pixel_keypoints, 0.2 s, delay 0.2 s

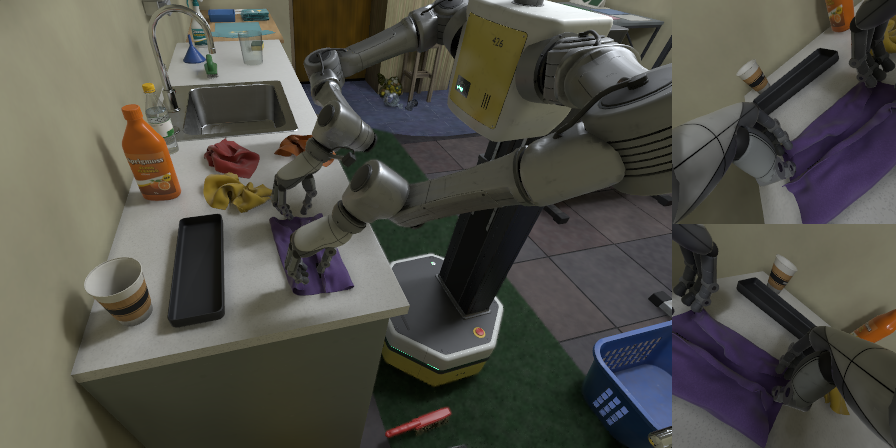R -96 -31 841, -2 77 64, -94 20 -27, 19, tips 16 33 134, 25 68 135, 7 68 135, -11 68 131. L -48 90 706, -3 73 68, 98 -10 15, 18, tips 16 -34 134, 25 -68 135, 7 -68 135, -11 -68 131. Base. Camera 1505, 3 -75 -66

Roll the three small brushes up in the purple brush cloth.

R452426509460487506451490510t501512497i499493498m500496498r500499500 L470507522478567519464569520t500500500i499500500m500501500r500500500 B500500500
